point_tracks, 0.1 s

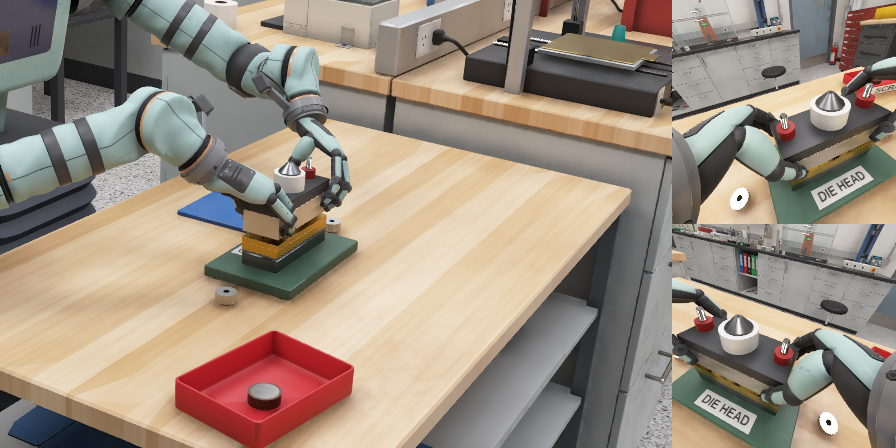R -89 -6 1418, 18 59 79, 89 24 -39, 47, tips 12 8 105, 17 68 105, 3 68 105. L -40 -40 1511, -33 93 -18, -89 -25 39, 47, tips 11 -9 105, 17 -69 105, 3 -69 106. Base. Camera 619, 8 -92 -38
0: (243.5, 160.3, 1.323)
1: (244.3, 212.3, 1.431)
2: (289.1, 224.8, 1.405)
3: (0.012, 0.008, 0.105)
4: (0.017, 0.068, 0.105)
5: (0.003, 0.068, 0.105)
10: (335.4, 116.0, 1.532)
11: (285.4, 188.8, 1.524)
12: (328.0, 200.3, 1.498)
13: (0.011, -0.009, 0.105)
14: (0.017, -0.069, 0.105)
15: (0.003, -0.069, 0.106)
base: (0.000, 0.000, 0.000)

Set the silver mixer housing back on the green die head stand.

0: (242.4, 161.3, 1.323)
1: (247.6, 214.2, 1.429)
2: (283.5, 224.4, 1.408)
3: (0.013, 0.013, 0.104)
4: (0.017, 0.065, 0.105)
5: (0.003, 0.067, 0.105)
10: (334.7, 117.0, 1.534)
11: (288.8, 190.9, 1.524)
12: (323.0, 200.1, 1.502)
13: (0.012, -0.013, 0.104)
14: (0.017, -0.066, 0.105)
15: (0.003, -0.068, 0.105)
